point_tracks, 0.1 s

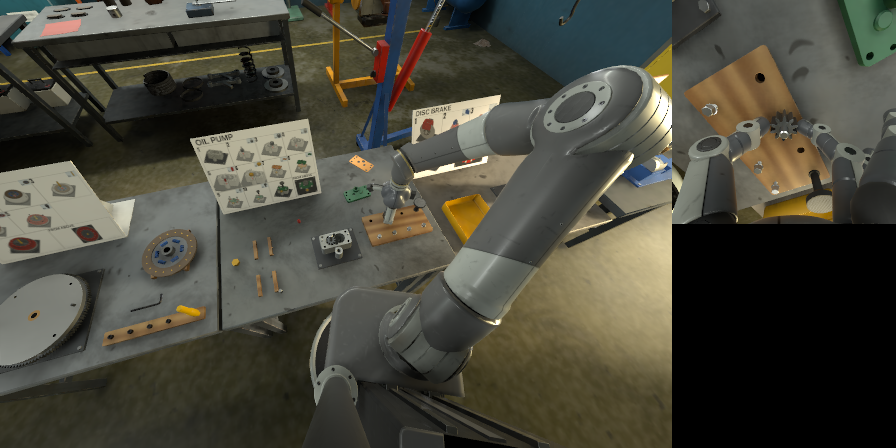R 207 -43 891, 0 50 86, 24 -84 49, 36, tips 0 -32 175, 30 124 157, 0 27 178, -30 121 160. Base. Head 8 60. Camera 792, 0 -50 -87
0: (394.0, 193.7, 0.788)
1: (386.2, 218.0, 0.878)
2: (388.0, 206.6, 0.905)
3: (0.000, -0.032, 0.175)
4: (0.030, 0.124, 0.157)
5: (0.000, 0.027, 0.178)
6: (-0.030, 0.121, 0.160)
base: (0.000, 0.000, 0.000)
head: (0.139, 1.047)

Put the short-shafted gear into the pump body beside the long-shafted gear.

0: (394.0, 193.7, 0.788)
1: (386.3, 217.5, 0.879)
2: (388.0, 207.1, 0.904)
3: (0.000, -0.029, 0.176)
5: (0.000, 0.026, 0.178)
6: (-0.030, 0.125, 0.156)
head: (0.139, 1.045)
